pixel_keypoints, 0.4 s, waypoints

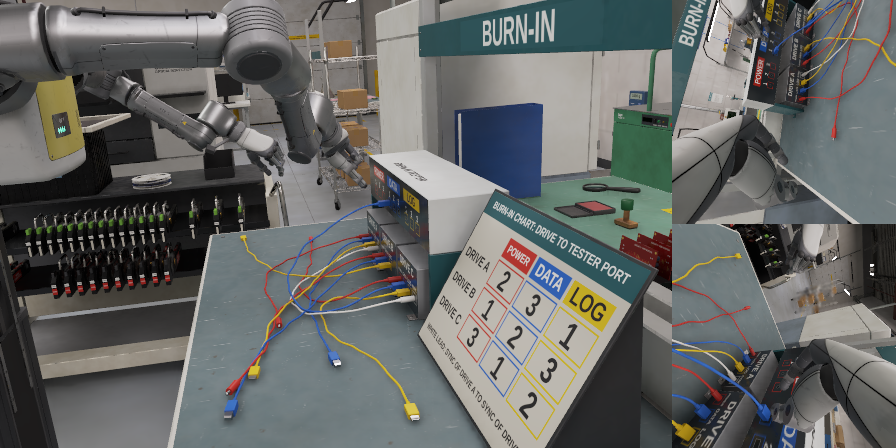R 56 -101 1372, 64 71 29, -14 -27 95, 11, tips 15 31 134, 16 70 135, 7 47 75, -11 44 70. L -184 -153 1722, 33 63 71, -88 -7 47, 15, tips 15 -29 134, 17 -72 135, 7 -47 80, -11 -43 71. Base. Camera 523, -7 -96 -28

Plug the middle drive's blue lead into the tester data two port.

R482377495517437485515433491t500498500i500502500m500500503r500500500 L420378500432421501443422499t500500500i500499500m500500500r500500499 B500500500
